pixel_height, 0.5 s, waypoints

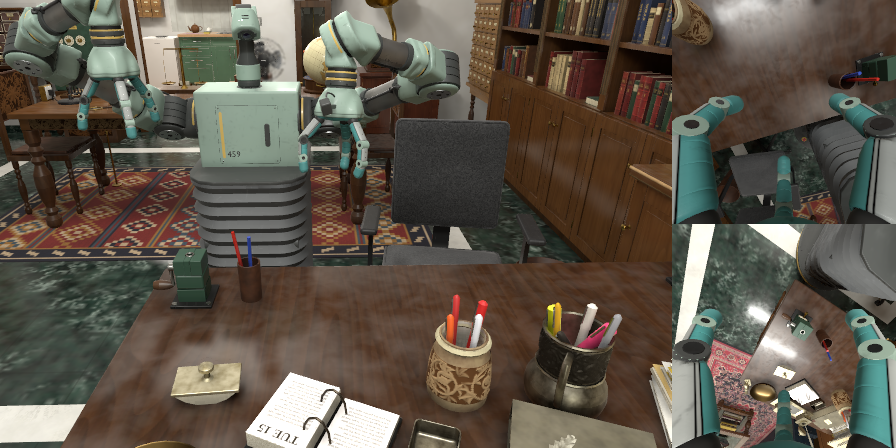R -430 223 980, 0 100 0, 100 0 2, 142, tips 0 -82 147, 71 41 147, -71 41 147. L 0 295 920, -6 98 -17, -97 -9 -22, 105, tips 0 64 147, 51 -29 147, -51 -30 147. Camera 607, 0 42 91, 100 0 0

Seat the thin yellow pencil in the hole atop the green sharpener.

R123122383 L388188292472466512464t500485500i481511500m519511500
